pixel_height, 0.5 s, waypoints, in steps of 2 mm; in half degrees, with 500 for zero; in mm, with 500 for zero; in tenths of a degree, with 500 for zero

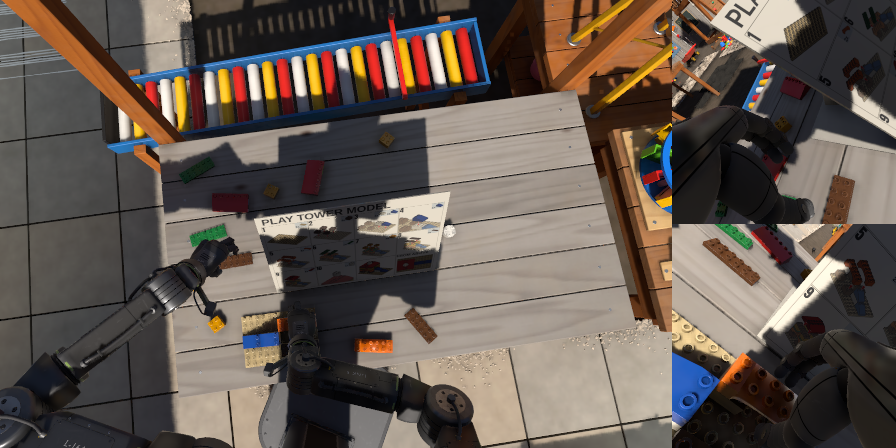R -82 1128 -52, -2 100 -2, -11 1 99, 43, tips 12 11 104, 20 67 105, 6 67 105, -9 34 54, -19 34 47. L -240 1015 92, 4 100 -2, -50 0 -87, 42, tips 13 -12 104, 20 -66 105, 6 -67 105, -8 -34 55, -18 -33 50. Base. Camera 1933, 1 98 17, 100 -1 0

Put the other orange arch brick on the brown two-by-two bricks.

R315329415501504500499t500501500i500500500m500500500r500500500l501499503 L225260459500500500499t500500500m500499500r500500500l500500500 B500500500
